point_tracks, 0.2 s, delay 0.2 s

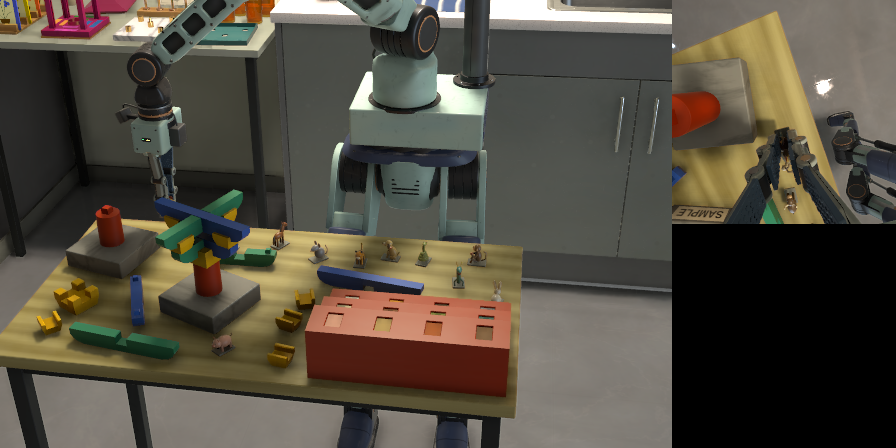R -329 -43 1838, 2 87 49, 28 -47 84, 12. Base. Camera 927, -3 -87 -49
0: (158.6, 144.5, 1.780)
1: (162.0, 204.8, 1.824)
2: (169.0, 197.3, 1.851)
base: (0.000, 0.000, 0.000)

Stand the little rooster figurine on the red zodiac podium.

0: (192.7, 134.8, 1.724)
1: (198.8, 195.7, 1.774)
2: (199.7, 190.8, 1.791)
